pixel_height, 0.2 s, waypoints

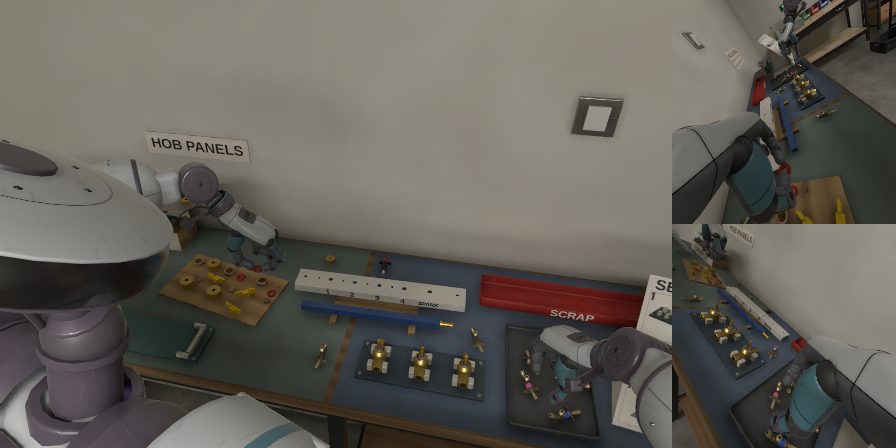R 371 857 655, -8 99 9, -19 -11 98, 28, tips 21 24 153, 22 91 155, 9 54 93. L -205 832 967, 0 100 1, -99 0 11, 6, tips 25 -38 134, 27 -74 136, 9 -55 79. Base. Camera 954, -2 59 81, 100 3 0

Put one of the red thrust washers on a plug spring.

R545378098500500500499t500501500i500499500m500500500 L279276123500495500494t501491496i501509495m500500500 B500500500
